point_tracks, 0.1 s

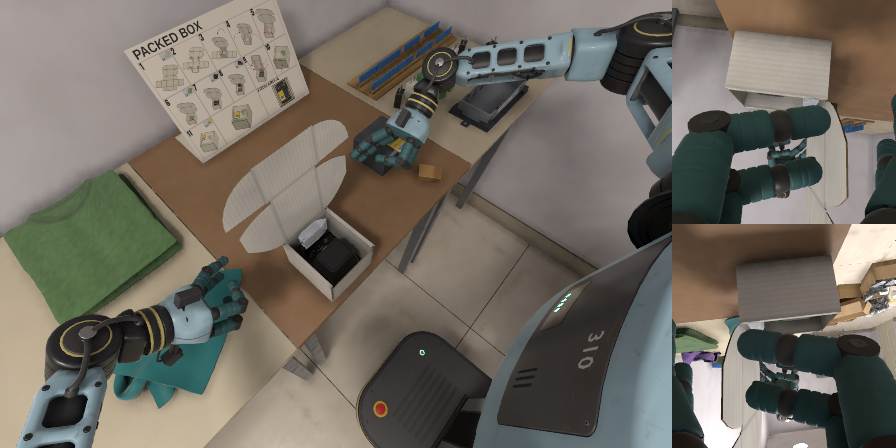R 103 -113 651, -47 85 26, 71 53 -45, 44, tips 19 -76 127, 19 -16 106, -19 -16 106, -19 -75 127. L -156 122 521, 59 -12 79, -72 -53 46, 43, tips 19 75 127, 19 16 106, -19 16 106, -19 76 127. Base. Camera 654, -2 -51 -86
0: (412.4, 118.3, 0.620)
1: (371.3, 163.9, 0.665)
2: (394.6, 177.3, 0.637)
3: (0.019, -0.076, 0.127)
4: (0.019, -0.016, 0.106)
5: (-0.019, -0.016, 0.106)
6: (-0.019, -0.075, 0.127)
10: (173.2, 320.2, 0.426)
11: (233.9, 282.6, 0.536)
12: (255.1, 305.9, 0.507)
13: (0.019, 0.075, 0.127)
14: (0.019, 0.016, 0.106)
15: (-0.019, 0.016, 0.106)
16: (-0.019, 0.076, 0.127)
base: (0.000, 0.000, 0.000)

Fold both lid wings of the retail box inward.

0: (408.4, 116.9, 0.624)
1: (367.8, 162.3, 0.670)
2: (390.8, 175.6, 0.641)
3: (0.019, -0.075, 0.126)
10: (170.7, 315.2, 0.431)
11: (231.4, 278.9, 0.541)
12: (252.3, 301.9, 0.512)
13: (0.019, 0.076, 0.126)
16: (-0.019, 0.075, 0.126)
